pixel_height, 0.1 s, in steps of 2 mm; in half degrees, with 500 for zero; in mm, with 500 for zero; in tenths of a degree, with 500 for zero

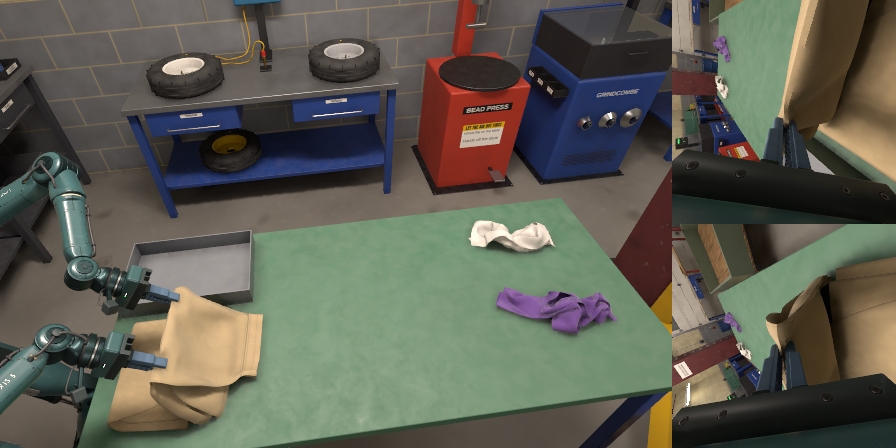R -423 827 449, 79 61 10, -61 79 -7, 7. L -444 827 625, 79 60 9, -60 80 -7, 5. Base. Camera 1823, -3 69 73, 100 5 0

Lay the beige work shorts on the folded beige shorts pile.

R155365496501500499498 L169299496500500499499 B500500500
